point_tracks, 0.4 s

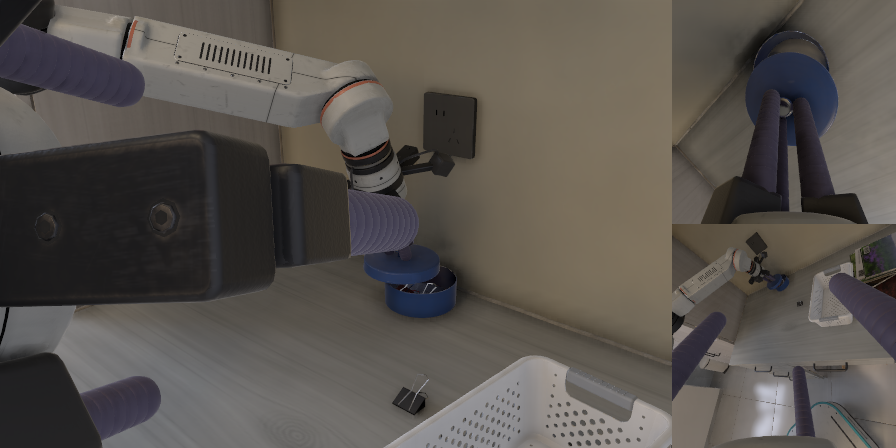R -46 4 229, 35 0 94, 93 -6 -35, 116. L 92 33 959, 31 73 60, 31 52 -79, 18. Camera 487, -4 -93 -37
0: (-169.7, 244.0, 0.117)
1: (46.7, 245.0, 0.253)
2: (393.0, 222.1, 0.205)
10: (376.9, 181.0, 0.886)
11: (404.7, 253.2, 0.943)
12: (394.4, 238.4, 0.974)

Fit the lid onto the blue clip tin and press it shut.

0: (-168.9, 245.7, 0.117)
1: (46.9, 245.2, 0.253)
2: (393.4, 222.2, 0.205)
10: (396.2, 187.4, 0.901)
11: (421.2, 254.1, 0.965)
12: (415.8, 246.3, 0.981)
